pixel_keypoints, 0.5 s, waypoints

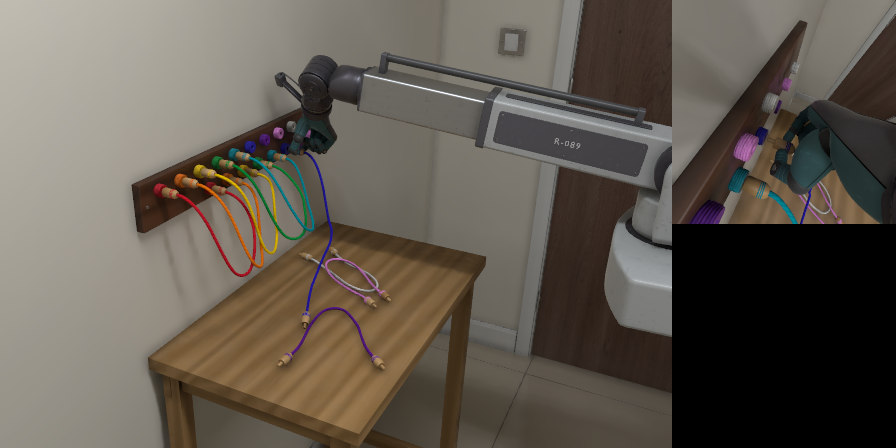R -85 -153 1580, -46 82 35, 46 -12 88, 0, tips 18 34 106, 19 58 104, 7 32 69, -8 29 63, -17 31 56. Base. Camera 784, 1 -91 -42

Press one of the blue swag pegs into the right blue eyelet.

R482327502455397500461396504t502519487i504483487m500500500r500500499l501500501 B500500500
